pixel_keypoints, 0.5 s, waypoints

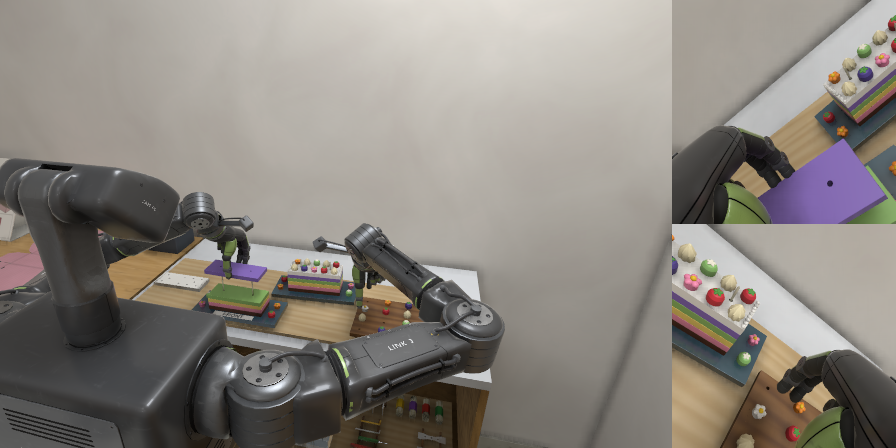R 67 173 1026, -1 91 42, 24 -40 88, 69, tips 15 4 125, 24 89 125, 6 89 126, -10 40 66, -21 39 60. L -257 109 1053, -1 91 41, -26 40 -88, 52, tips 14 -9 125, 24 -76 125, 6 -76 125, -10 -42 56, -22 -42 51. Base. Camera 1536, 1 -91 -42

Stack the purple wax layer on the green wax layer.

R527538500522615504529588497t500500500i500500500m500501500r500500499l500501500 L396503497395575504406559491t502472496i499514498m500513497r500500500l500500501 B500500500
